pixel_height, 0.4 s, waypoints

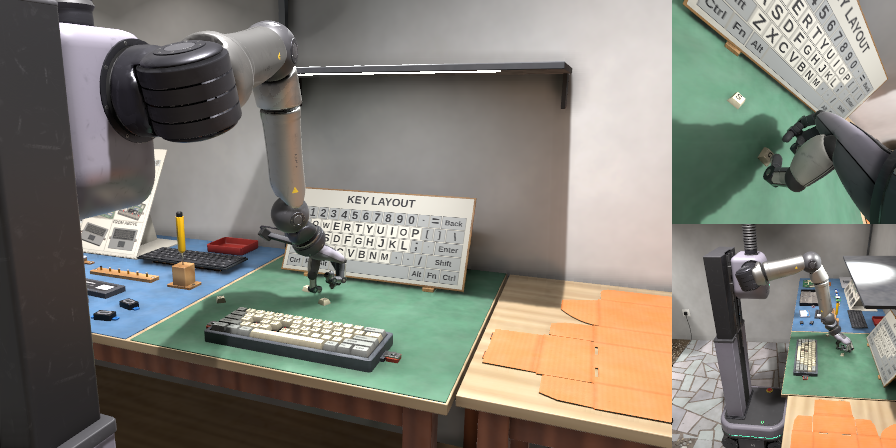R -22 397 1124, 0 100 0, 74 0 68, 12, tips 15 22 90, 15 57 91, 5 36 62, -9 34 55. Base. Camera 421, 0 22 97, 100 1 0

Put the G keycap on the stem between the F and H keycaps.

R324301002500500500500t500500500i500500500m500500499r500500500 B500500500
